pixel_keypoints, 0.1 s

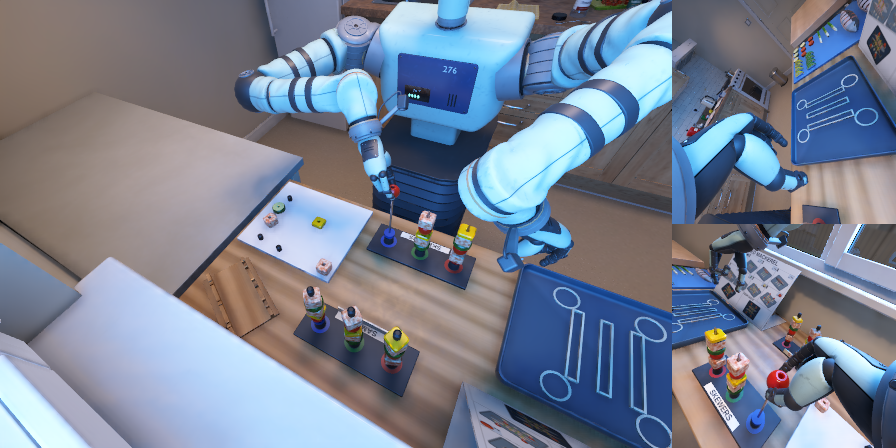R 115 -69 634, 49 62 62, -20 76 -61, 12, tips 13 22 104, 13 56 105, 6 38 53. L 300 61 484, 8 60 80, -100 8 3, 27, tips 13 -12 105, 13 -67 105, 5 -37 62. Base. Camera 634, -8 -63 -77

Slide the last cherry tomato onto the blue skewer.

R530385507555446501554456512t502507498i501493498m500500500 L728485500673558500706554500t500500500i500500500m500500500 B500500500
